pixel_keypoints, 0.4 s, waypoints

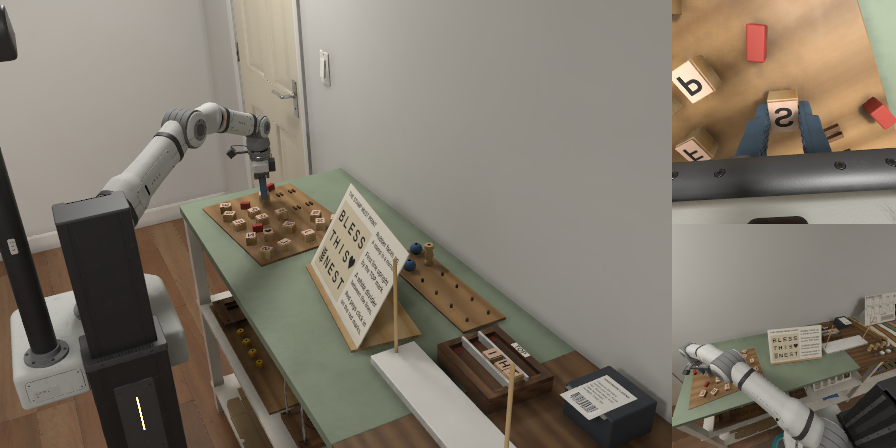R -230 -98 2237, 6 89 46, -12 -45 88, 27. Base. Camera 978, -5 -89 -46

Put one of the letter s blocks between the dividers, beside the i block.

R432381478435436484435433473 B500500500
